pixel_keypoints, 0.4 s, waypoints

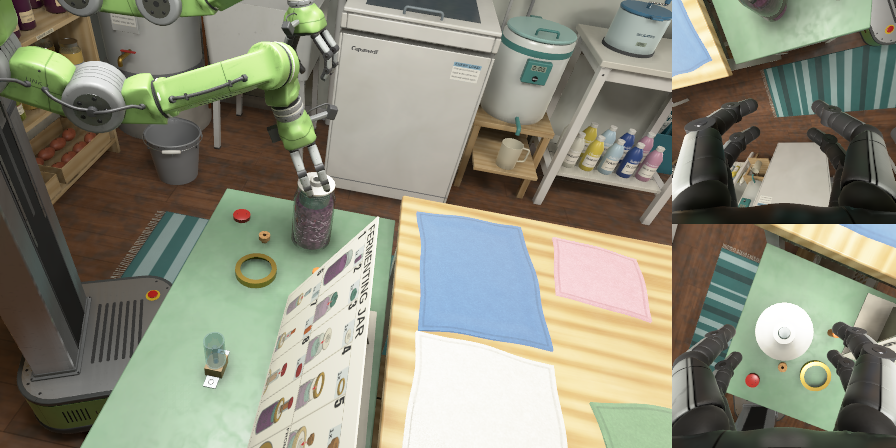R -53 -114 1017, 24 66 71, 24 67 -71, 108, tips 18 -62 147, 18 62 147, -18 62 147, -18 -62 147. L -55 -359 1111, 13 78 62, -91 -16 39, 60, tips 18 38 147, 18 -37 146, -18 -37 146, -18 37 146. Base. Camera 802, 11 -74 -66

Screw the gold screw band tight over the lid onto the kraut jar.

R453349494465392495477443494t500500500i500500500m500500500r500500500 L462188495455266497488268494i500500500m500500500r500500500 B477502500
